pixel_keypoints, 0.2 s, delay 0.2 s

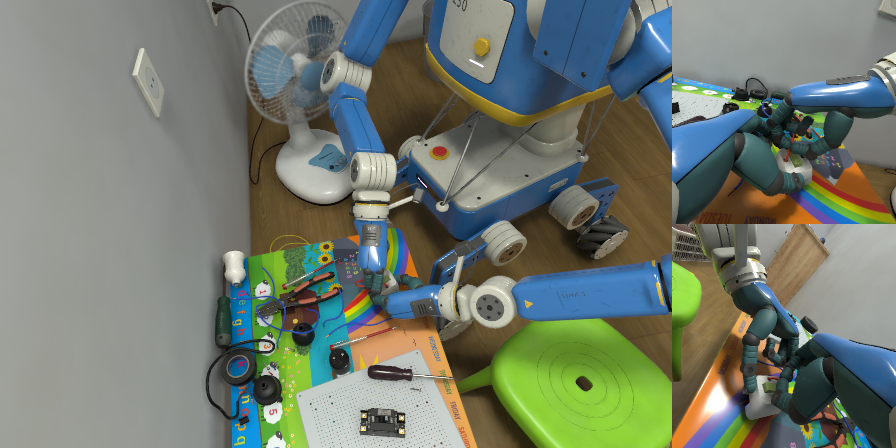R 82 120 831, 11 75 65, -21 66 -72, 0, tips 18 39 106, 19 52 108, 6 45 64. L 97 120 835, -32 -18 93, 88 -43 22, 26, tips 15 -18 124, 14 -73 125, 6 -45 62. Base. Camera 950, -11 -62 -77

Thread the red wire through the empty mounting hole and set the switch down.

R537524500541582503540598497t500494500i499511500m500499509 L578623500555585498541595502t502477495i504523494m500500500 B500500500
